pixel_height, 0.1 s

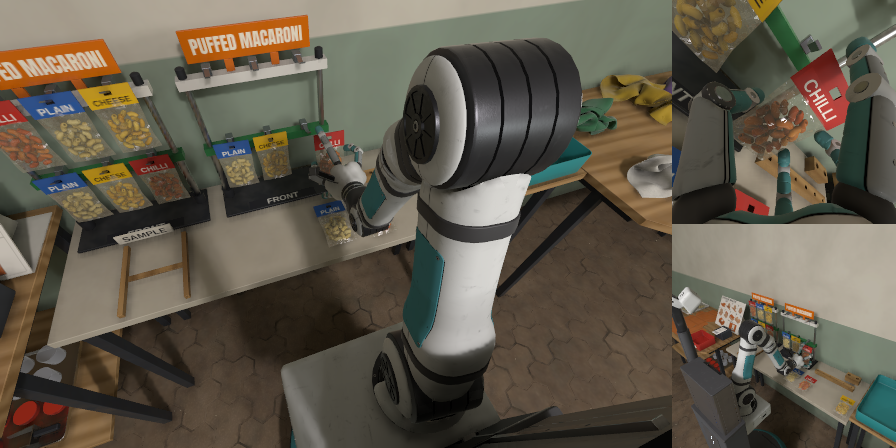R -8 542 630, -32 20 93, 95 1 32, 83, tips 0 -49 147, 97 -32 141, 29 40 146, -29 40 147, -102 -33 139. Base. Camera 680, 0 79 61, 100 0 0

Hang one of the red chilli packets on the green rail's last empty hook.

R333157142514500503485t500504499i500500500m498498500r501497499l496498497 B500500500
